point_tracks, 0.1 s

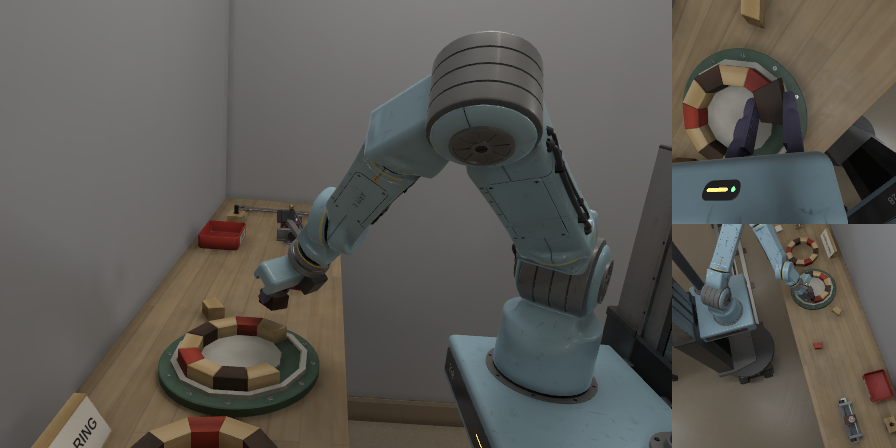R -92 111 880, -51 60 62, 67 -16 72, 27. Camera 1315, 8 -95 -29
0: (314.9, 248.5, 0.806)
1: (268.9, 293.1, 0.863)
2: (290.1, 286.0, 0.897)

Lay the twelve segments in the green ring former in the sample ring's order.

0: (316.2, 250.1, 0.790)
1: (276.0, 296.9, 0.853)
2: (294.6, 291.5, 0.878)
